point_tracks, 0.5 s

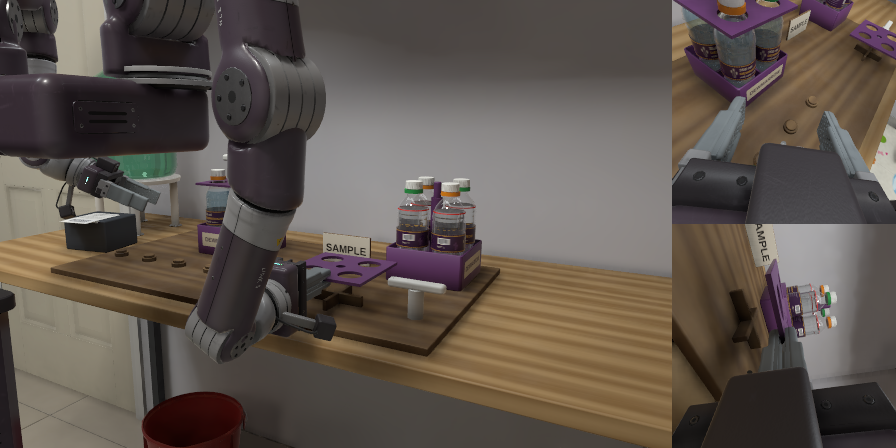R -26 82 816, 48 -17 86, 0 -98 -20, 4. L -387 -50 1100, 90 41 13, 6 19 -98, 80. Base. Camera 315, 0 -98 -20
0: (271.9, 300.6, 0.714)
1: (318.2, 284.8, 0.819)
2: (318.1, 269.4, 0.814)
10: (89.3, 174.2, 1.084)
11: (138.6, 202.5, 1.051)
12: (152.6, 195.2, 1.149)
base: (0.000, 0.000, 0.000)

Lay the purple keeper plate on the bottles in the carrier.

0: (292.0, 233.2, 0.717)
1: (335.4, 224.2, 0.821)
2: (335.4, 211.1, 0.817)
10: (89.4, 174.2, 1.084)
11: (138.6, 202.5, 1.051)
12: (152.6, 195.2, 1.149)
